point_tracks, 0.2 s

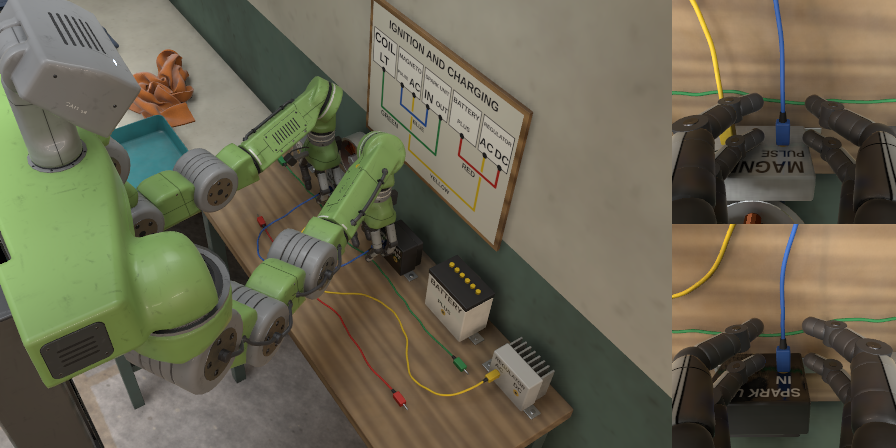R 72 47 1541, -5 72 69, -53 -60 59, 32, tips 19 -25 147, 18 24 147, -18 27 147, -18 -26 147. L -35 -80 1667, -2 71 71, -51 -62 60, 35, tips 18 25 147, 18 -26 146, -18 -27 147, -18 26 146. Base. Camera 1189, 0 -70 -72
0: (373.7, 203.3, 1.458)
1: (375.5, 252.5, 1.526)
2: (361.8, 237.3, 1.557)
3: (0.019, -0.025, 0.147)
4: (0.018, 0.024, 0.147)
5: (-0.018, 0.027, 0.147)
6: (-0.018, -0.026, 0.147)
10: (320.1, 147.9, 1.582)
11: (314.0, 181.3, 1.683)
12: (325.7, 195.4, 1.650)
13: (0.018, 0.025, 0.147)
14: (0.018, -0.026, 0.146)
15: (-0.018, -0.027, 0.147)
16: (-0.018, 0.026, 0.146)
base: (0.000, 0.000, 0.000)

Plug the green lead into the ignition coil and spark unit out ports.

0: (367.3, 205.7, 1.432)
1: (369.6, 255.9, 1.499)
2: (355.3, 239.9, 1.531)
3: (0.019, -0.026, 0.147)
4: (0.018, 0.025, 0.147)
5: (-0.018, 0.026, 0.147)
6: (-0.018, -0.027, 0.147)
10: (313.5, 146.3, 1.570)
11: (307.7, 180.1, 1.672)
12: (319.4, 194.2, 1.639)
13: (0.018, 0.026, 0.147)
14: (0.018, -0.026, 0.147)
15: (-0.018, -0.026, 0.147)
16: (-0.018, 0.025, 0.146)
